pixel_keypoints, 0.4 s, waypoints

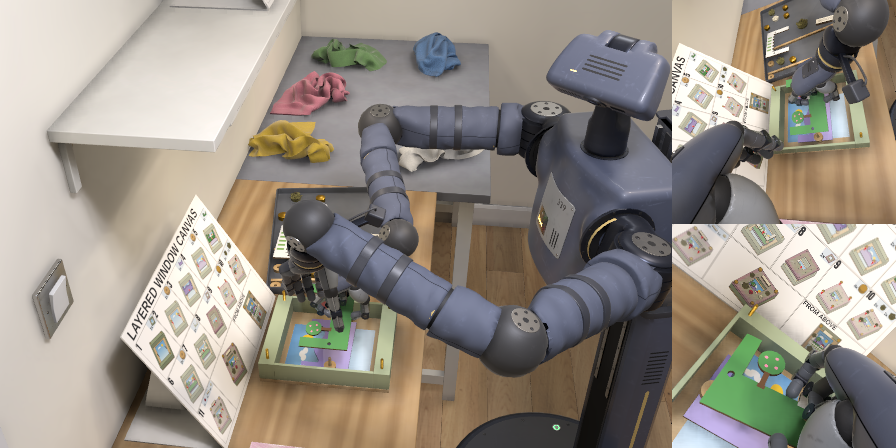R 11 186 1571, 1 81 58, -99 -8 13, 22, tips 16 21 107, 17 71 108, 6 45 63, -11 43 56, -22 42 51. L -14 134 1274, 21 88 42, 30 35 -89, 96, tips 15 12 123, 21 -106 124, 4 -106 125, -13 -107 122, -28 -104 102. Base. Camera 1165, -2 -81 -59

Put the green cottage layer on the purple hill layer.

R504576505511646505498644504t500509497i502490496m500499500r500500500l500500500 L474525501501648501480600501 B500500500
